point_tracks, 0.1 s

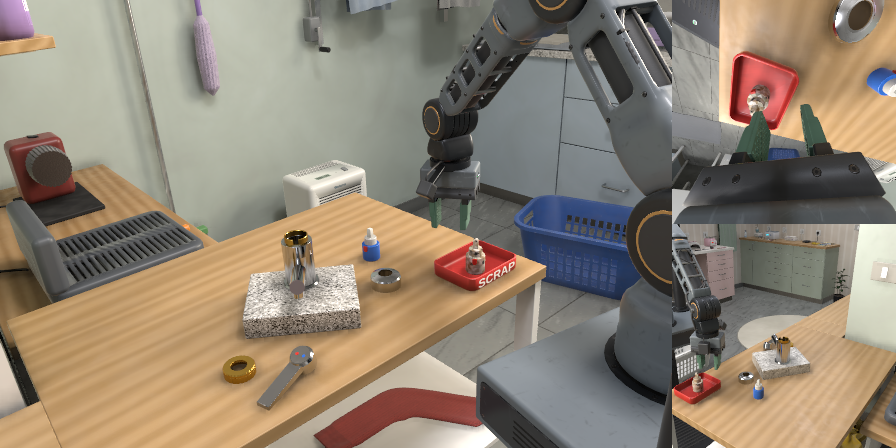R 207 -9 1033, 9 91 41, -92 -8 37, 40. Camera 546, -8 -91 -42
0: (449.1, 154.6, 0.984)
1: (466.2, 219.3, 1.022)
2: (433.1, 216.8, 1.044)

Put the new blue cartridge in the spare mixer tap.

0: (418.3, 154.9, 0.999)
1: (435.9, 219.3, 1.035)
2: (404.7, 215.6, 1.062)
